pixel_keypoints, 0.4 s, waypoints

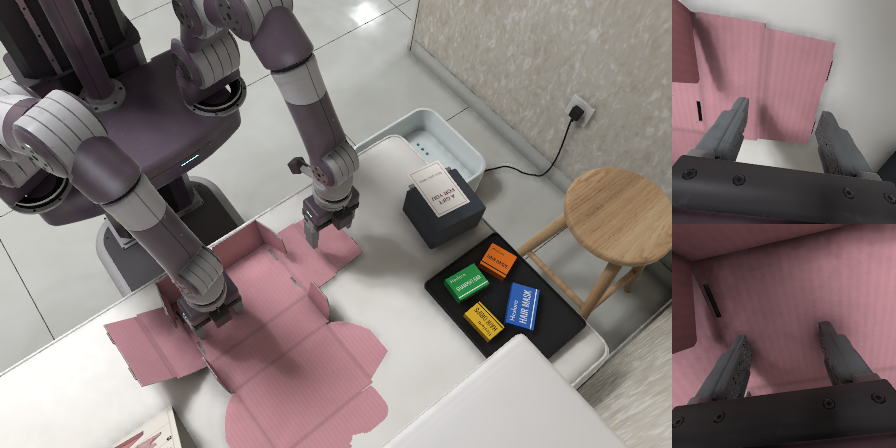R -220 178 1086, -2 48 88, 79 -53 31, 70. L -14 12 1139, -5 50 87, 81 -49 33, 70. Base. Camera 1754, 2 -48 -88

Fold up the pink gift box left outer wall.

R373607509361665508404621509 L501463543514495538477525539 B500500500
